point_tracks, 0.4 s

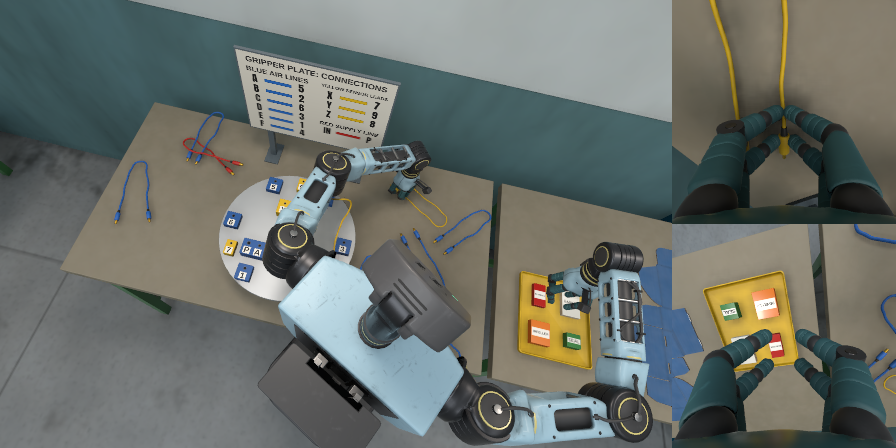R 592 192 1001, -5 53 84, -92 -36 17, 23, tips 19 -20 131, 19 19 131, -19 20 131, -19 -20 131. L 226 -111 1328, -6 41 91, -71 63 -33, 0, tips 19 7 131, 19 -8 131, -19 -11 131, -19 11 131. Base. Camera 1939, 7 -41 -91
0: (587.5, 277.1, 0.900)
1: (568.0, 299.2, 0.998)
2: (551.4, 292.8, 1.005)
3: (0.019, -0.020, 0.131)
4: (0.019, 0.019, 0.131)
5: (-0.019, 0.020, 0.131)
6: (-0.019, -0.020, 0.131)
10: (407.9, 172.9, 1.218)
11: (398.0, 192.9, 1.324)
12: (401.7, 189.5, 1.331)
13: (0.019, 0.007, 0.131)
14: (0.019, -0.008, 0.131)
15: (-0.019, -0.011, 0.131)
16: (-0.019, 0.011, 0.131)
base: (0.000, 0.000, 0.000)

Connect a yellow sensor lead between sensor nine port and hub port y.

0: (589.9, 279.7, 0.902)
1: (570.3, 301.3, 0.999)
2: (553.6, 295.3, 1.006)
4: (0.019, 0.020, 0.131)
10: (408.5, 169.6, 1.197)
11: (398.7, 190.0, 1.303)
12: (402.5, 186.5, 1.309)
13: (0.019, -0.018, 0.116)
14: (0.019, 0.027, 0.107)
15: (-0.019, 0.022, 0.109)
16: (-0.019, -0.022, 0.110)
